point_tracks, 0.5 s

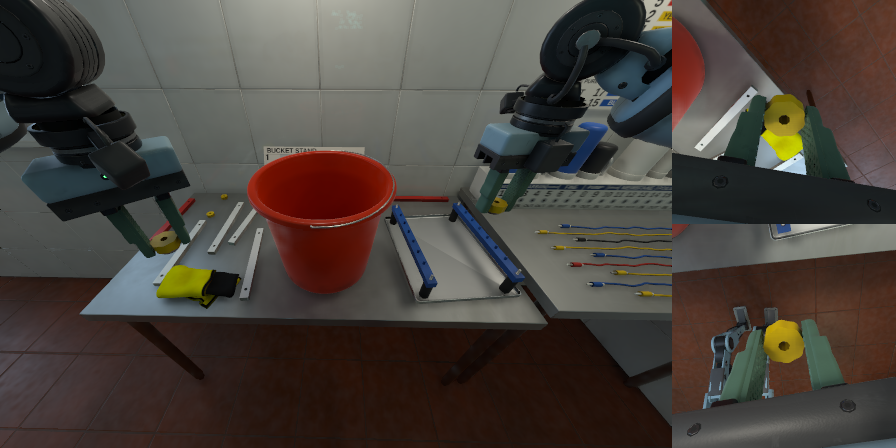R 263 -34 369, 0 77 64, 99 -7 9, 30. L -229 21 299, 0 76 64, -80 38 -46, 31. Base. Head 0 40. Camera 615, 0 -77 -64
0: (536.3, 126.4, 0.293)
1: (480.2, 203.5, 0.367)
2: (508.6, 201.5, 0.371)
10: (104.2, 151.9, 0.222)
11: (141.2, 247.1, 0.288)
12: (185.0, 231.3, 0.311)
base: (0.000, 0.000, 0.000)
head: (0.002, 0.696)

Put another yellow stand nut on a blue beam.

0: (536.0, 126.7, 0.295)
1: (482.8, 203.1, 0.369)
2: (505.8, 201.5, 0.373)
10: (107.2, 151.4, 0.224)
11: (147.5, 244.7, 0.291)
12: (182.6, 232.1, 0.310)
base: (0.096, -0.073, -0.155)
